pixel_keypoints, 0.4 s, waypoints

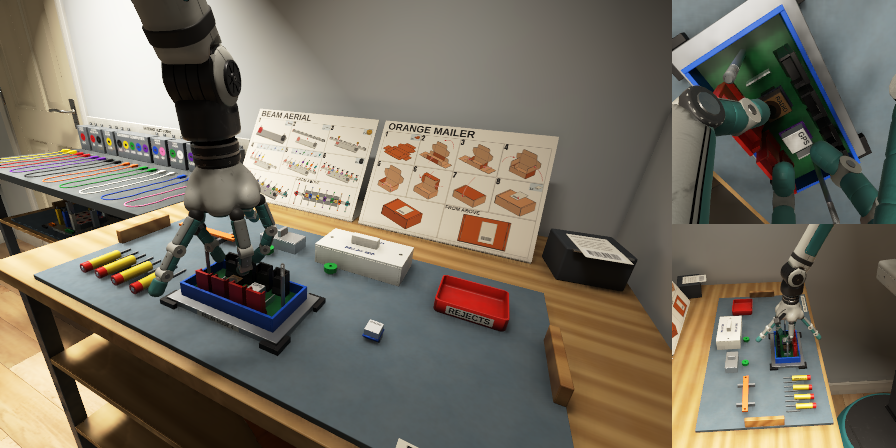R -154 51 500, 2 89 45, 94 14 -31, 42, tips 0 -30 146, 111 -36 131, 17 23 146, -17 23 146, -112 -36 130. Base. Camera 338, 5 -92 -38

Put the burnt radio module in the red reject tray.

R386438500388545494412552506t500499500i505498494m492488501r509487500l500500500 B500500500
